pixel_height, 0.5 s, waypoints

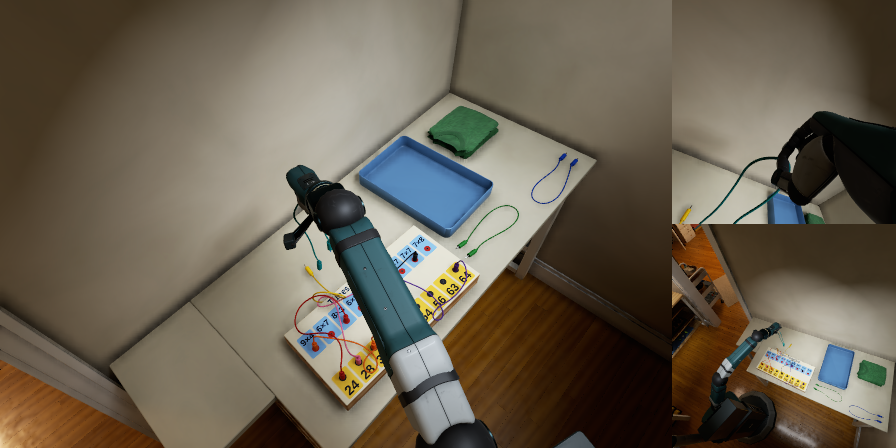R -120 667 579, -12 93 36, -41 -37 83, 0, tips 17 39 105, 20 47 107, 6 45 63. Base. Camera 1098, -6 79 61, 100 8 0

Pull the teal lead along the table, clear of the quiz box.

R302199430500500500501t503517490i504485487m500500500 B500500500
